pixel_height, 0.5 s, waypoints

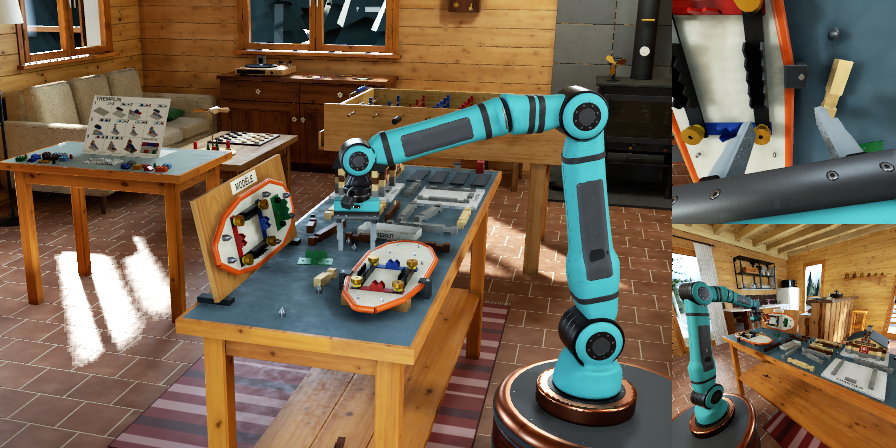R 53 634 1950, 1 100 -1, -100 1 8, 68. Base. Camera 735, 0 28 96, 100 0 0

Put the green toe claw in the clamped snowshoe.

R315231082501499501500 B500500500
